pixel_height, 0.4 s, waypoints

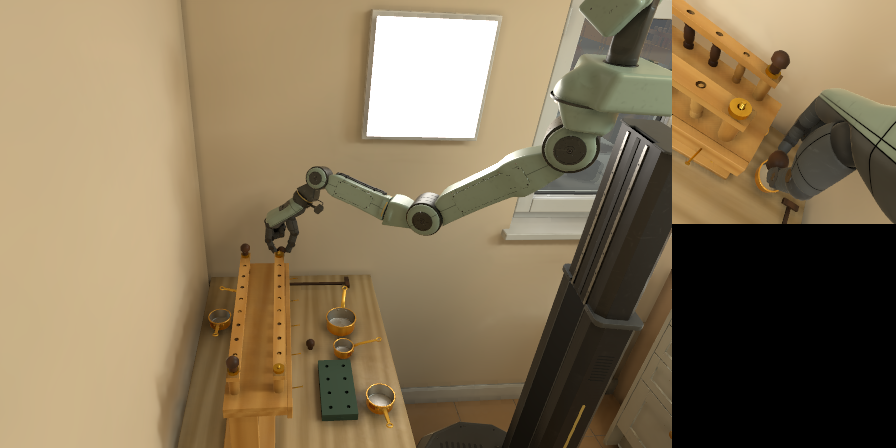R -130 861 1300, 3 100 -4, -99 2 -12, 12, tips 20 35 149, 21 77 150, 8 54 76, -13 52 67. Base. Camera 1147, 3 51 86, 100 -5 0

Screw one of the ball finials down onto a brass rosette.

R277229381496451499488t500506499i501494499m500499502r500499502 B500500500
